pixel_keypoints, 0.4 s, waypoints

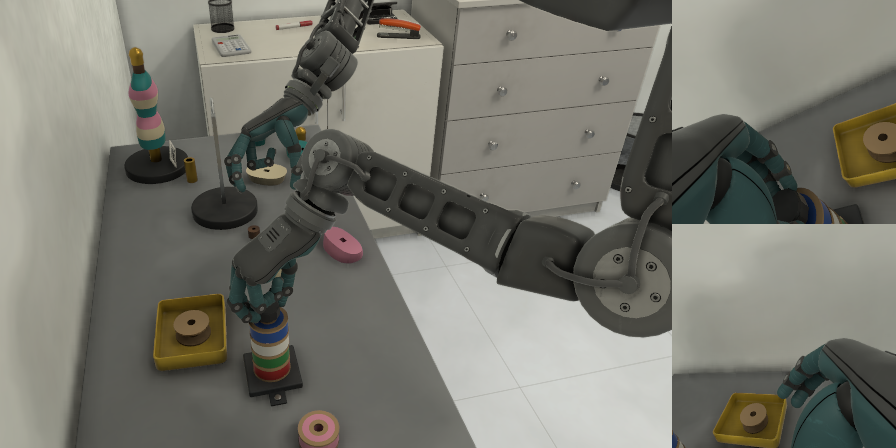R -107 -65 953, 5 100 -8, -100 4 -6, 68, tips 15 5 125, 24 88 125, 6 88 125, -10 40 66. L -94 108 824, -1 82 58, 86 -29 42, 25, tips 16 -26 124, 24 -66 125, 6 -67 125, -10 -40 64. Base. Camera 702, 0 -81 -58

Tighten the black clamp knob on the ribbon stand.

R428324499460435500401438499t500500500i500501500m500501500r500500500 L426510499441622483422613516t501474491i498512497m500514494r500500496 B500500500
